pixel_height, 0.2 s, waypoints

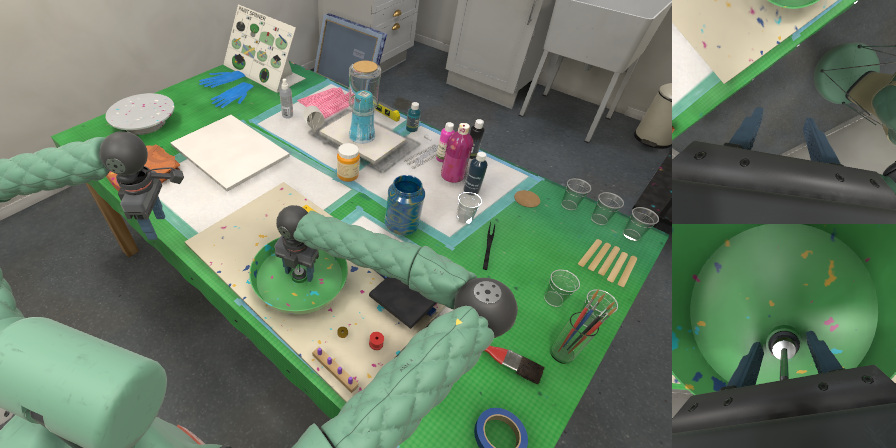R -109 999 769, 0 100 0, 92 0 -39, 60. L -432 744 719, 1 100 0, 0 0 -100, 57. Base. Camera 1061, 0 72 69, 100 0 0

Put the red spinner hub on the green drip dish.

R297267086500500500500 L155224317500500500500
